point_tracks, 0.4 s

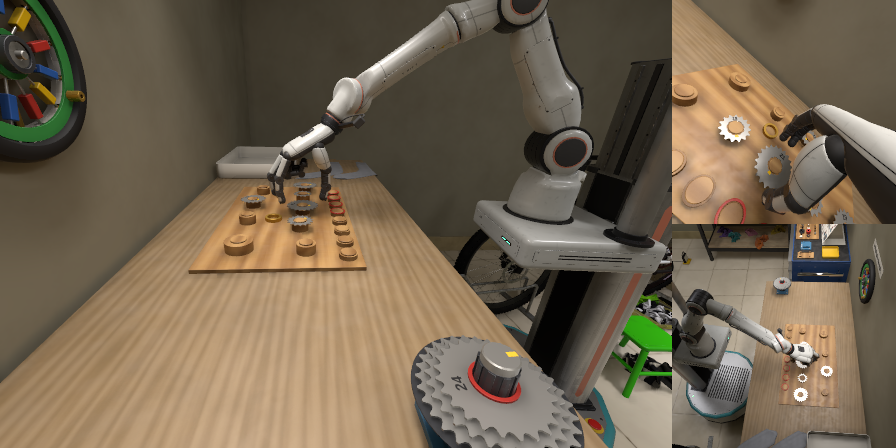R -93 -81 837, -5 92 38, -97 6 -25, 94, tips 22 9 176, 34 124 178, 9 124 178, -14 57 94, -31 55 85. Base. Camera 319, 3 -92 -39
0: (301.8, 150.0, 0.791)
1: (321.6, 193.2, 0.852)
2: (280.8, 194.6, 0.823)
3: (0.022, 0.009, 0.176)
4: (0.034, 0.124, 0.178)
5: (0.009, 0.124, 0.178)
6: (-0.014, 0.057, 0.094)
7: (-0.031, 0.055, 0.085)
base: (0.000, 0.000, 0.000)

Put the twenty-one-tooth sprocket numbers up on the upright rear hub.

0: (301.6, 156.6, 0.798)
1: (321.3, 199.0, 0.858)
2: (280.8, 200.5, 0.829)
7: (-0.030, 0.056, 0.085)
